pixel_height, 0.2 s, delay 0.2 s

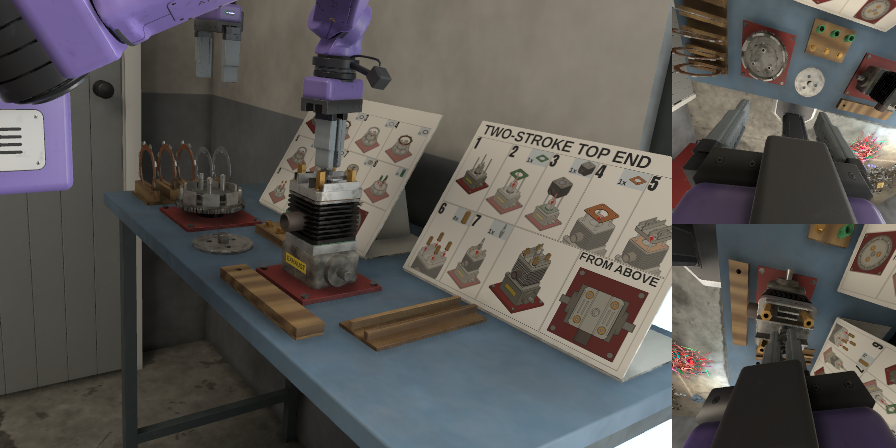R 2 168 940, 0 100 0, 56 0 83, 11. L -220 67 1183, 0 100 0, 61 0 -79, 94. Base. Camera 371, 2 28 96, 100 -8 0

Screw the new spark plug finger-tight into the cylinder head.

R327158203500630501489 L215072304 B500500500
